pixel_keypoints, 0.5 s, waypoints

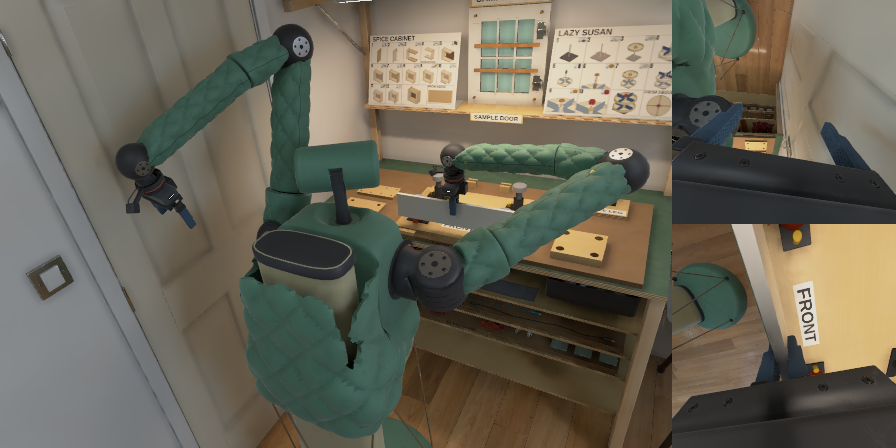R 419 -48 1633, 14 85 51, 53 -50 68, 12. L -435 -21 1251, 20 61 77, -82 -33 47, 110. Base. Camera 991, -14 -85 -51

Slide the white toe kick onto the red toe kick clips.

R617437506616484508618480503 L319443500325476500356499500 B500500500
